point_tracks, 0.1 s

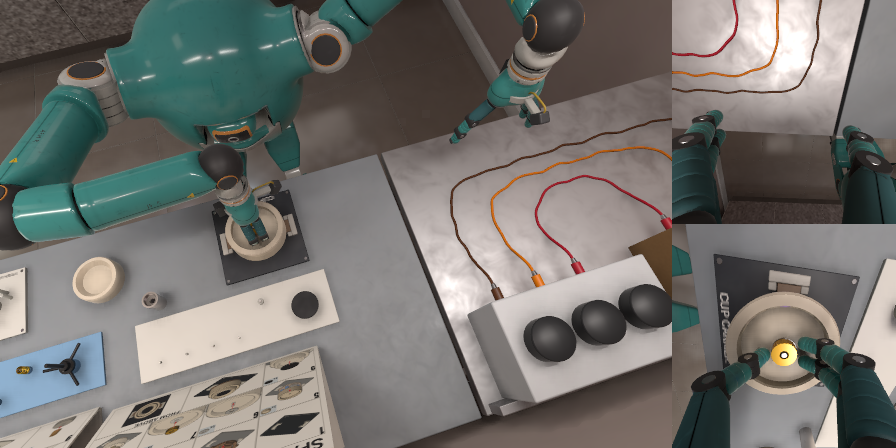R -178 4 834, 3 41 91, 45 81 -38, 30, tips 0 -24 145, 12 23 146, -12 23 147. L 301 -186 743, 3 36 93, -96 28 -8, 126, tips 0 75 145, 12 -74 147, -12 -74 147. Base. Camera 840, -3 -36 -93
0: (238.0, 199.0, 0.724)
1: (248.0, 215.6, 0.843)
2: (256.7, 234.4, 0.824)
3: (0.000, -0.024, 0.145)
4: (0.012, 0.023, 0.146)
5: (-0.012, 0.023, 0.147)
10: (517.2, 82.2, 0.631)
11: (456.1, 136.0, 0.737)
12: (526.2, 116.0, 0.749)
13: (0.000, 0.075, 0.145)
14: (0.012, -0.074, 0.147)
15: (-0.012, -0.074, 0.147)
base: (0.000, 0.000, 0.000)

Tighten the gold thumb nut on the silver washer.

0: (236.2, 199.4, 0.724)
1: (243.0, 219.2, 0.840)
2: (261.0, 230.8, 0.827)
10: (517.4, 81.9, 0.631)
11: (456.2, 135.8, 0.737)
12: (526.4, 115.8, 0.749)
